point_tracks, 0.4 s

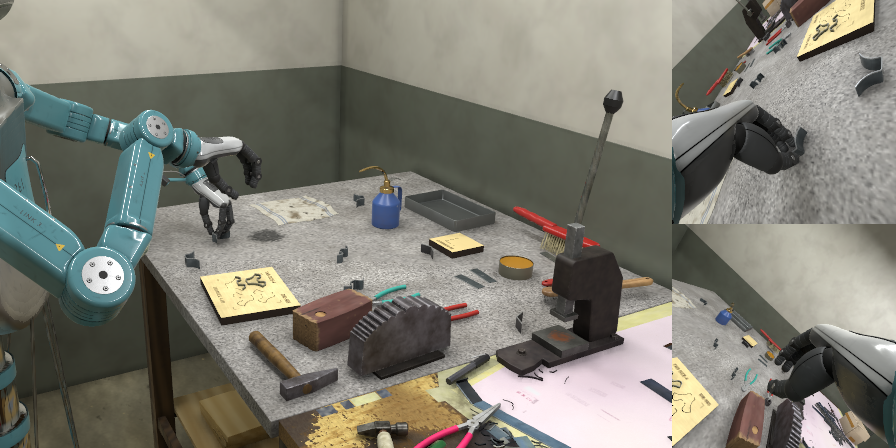R -175 -70 1344, 35 73 59, 72 -61 33, 24, tips 15 27 125, 24 67 125, 7 66 125. L -312 18 1898, -1 94 35, -94 -13 32, 8, tips 16 -33 124, 24 -55 126, 7 -57 126. Base. Camera 717, 2 -94 -35
0: (211.6, 133.4, 1.273)
1: (231.5, 192.5, 1.337)
2: (249.6, 178.4, 1.351)
3: (0.015, 0.027, 0.125)
4: (0.024, 0.067, 0.125)
5: (0.007, 0.066, 0.125)
10: (213.4, 185.9, 1.856)
11: (210.7, 229.0, 1.902)
12: (220.2, 230.5, 1.893)
13: (0.016, -0.033, 0.124)
14: (0.024, -0.055, 0.126)
15: (0.007, -0.057, 0.126)
base: (0.000, 0.000, 0.000)

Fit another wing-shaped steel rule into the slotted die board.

0: (211.6, 133.4, 1.273)
1: (231.6, 192.4, 1.337)
2: (249.5, 178.5, 1.351)
4: (0.024, 0.066, 0.125)
5: (0.007, 0.065, 0.125)
10: (213.3, 183.5, 1.853)
11: (212.0, 226.9, 1.899)
12: (218.8, 228.0, 1.892)
13: (0.016, -0.041, 0.122)
14: (0.023, -0.049, 0.124)
15: (0.006, -0.052, 0.124)
